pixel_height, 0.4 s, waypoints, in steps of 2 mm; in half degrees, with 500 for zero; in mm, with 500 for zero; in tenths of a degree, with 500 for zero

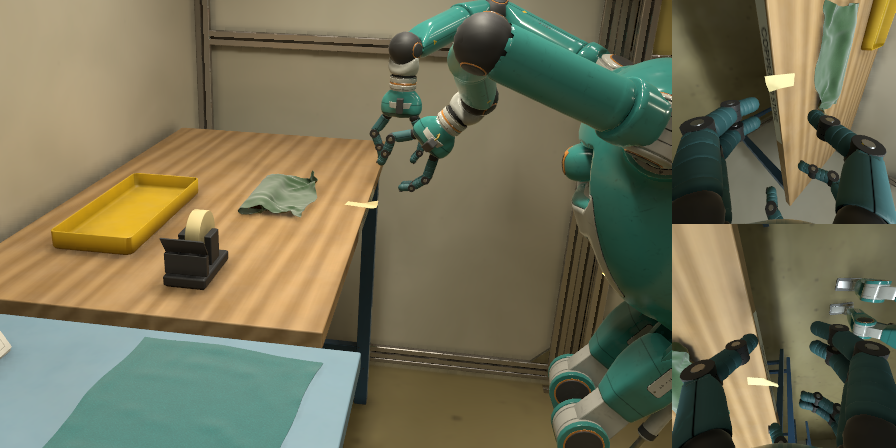R 154 426 1568, -1 100 -1, 98 1 -20, 56, tips 0 -37 146, 12 36 147, -12 36 147. L 136 426 1429, -65 73 21, -70 -68 23, 52, tips 0 35 145, 12 -34 147, -12 -34 147. Base. Camera 1364, 1 36 93, 100 -3 0

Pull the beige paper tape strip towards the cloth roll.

R396154468500500500501t500499500i500500500m500500500 L392171468500500500500t500500500i500500500m500500500 B502500500
